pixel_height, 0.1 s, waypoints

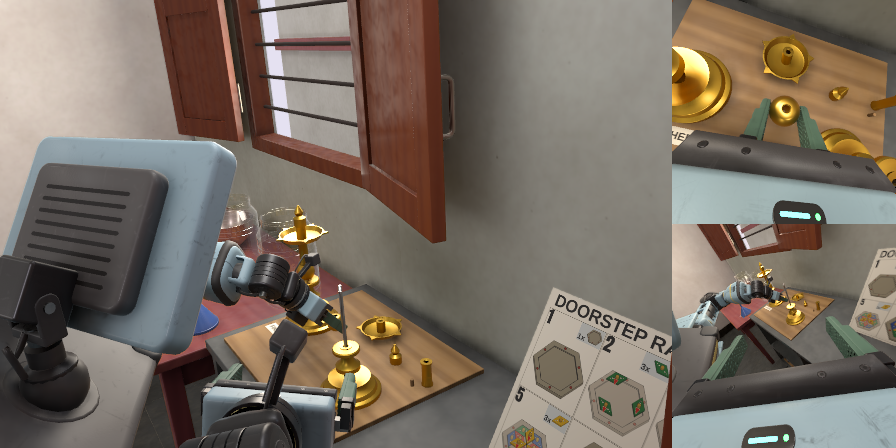R -81 357 525, 8 28 96, 99 11 -12, 110. L -62 630 1129, 55 75 36, 55 0 -84, 38. Base. Camera 718, -3 34 94, 100 9 0

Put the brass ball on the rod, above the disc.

R290380361 L334285198501500499488 B501500500
